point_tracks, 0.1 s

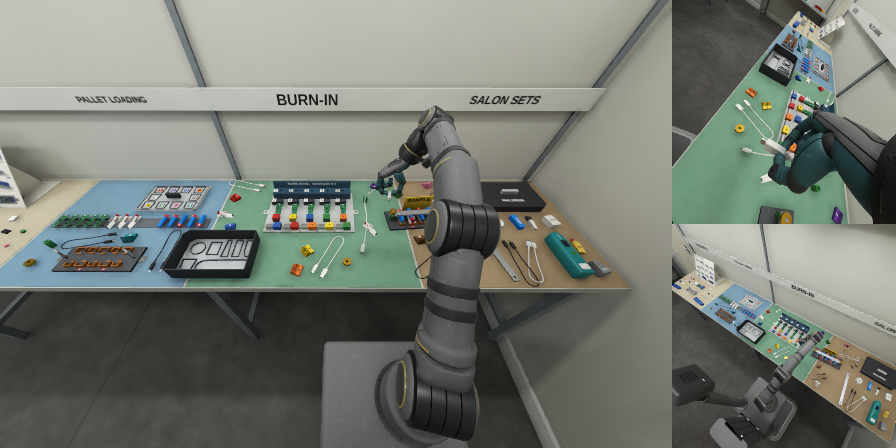R 159 -85 666, 14 81 57, -95 -6 32, 0, tips 15 29 90, 16 46 92, 6 37 53. Base. Head 0 48. Camera 698, 0 -67 -74
0: (388.4, 154.5, 0.598)
1: (392.0, 194.4, 0.663)
2: (385.0, 194.2, 0.669)
3: (0.015, 0.029, 0.090)
4: (0.016, 0.046, 0.092)
5: (0.006, 0.037, 0.053)
base: (0.000, 0.000, 0.000)
head: (0.000, 0.839)

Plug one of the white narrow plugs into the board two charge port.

0: (390.9, 137.0, 0.541)
1: (398.7, 179.4, 0.613)
2: (391.2, 180.2, 0.619)
3: (0.017, 0.044, 0.082)
4: (0.019, 0.032, 0.082)
5: (0.006, 0.038, 0.053)
